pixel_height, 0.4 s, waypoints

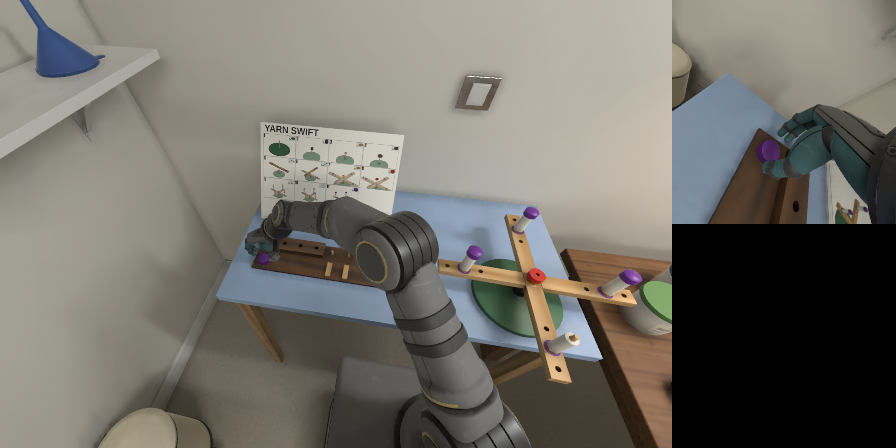R -207 640 430, 1 100 0, -94 1 34, 40, tips 13 13 105, 18 65 106, 3 66 105. Base. Camera 683, 0 76 65, 100 0 0

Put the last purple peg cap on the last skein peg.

R263257023500500501501t500500500i500501500m500500500 B500500500
